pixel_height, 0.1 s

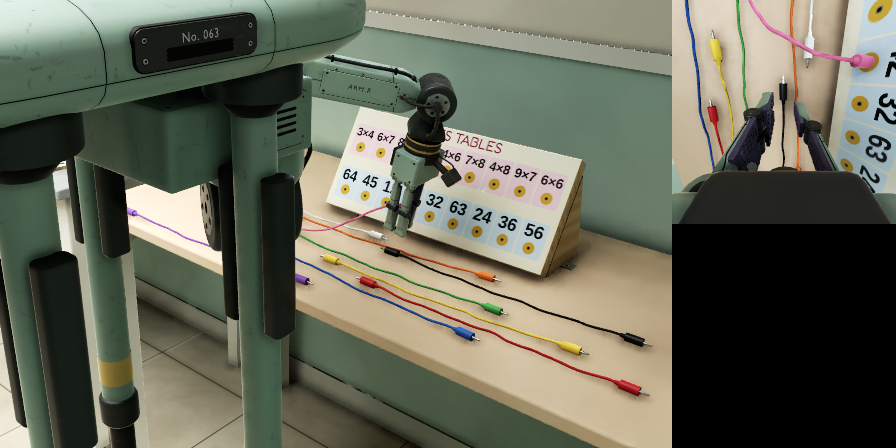R 140 559 1296, -15 98 13, 64 0 77, 26. Base. Camera 636, 1 40 92, 100 -3 0

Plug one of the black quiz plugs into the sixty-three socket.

R400235046499499499500
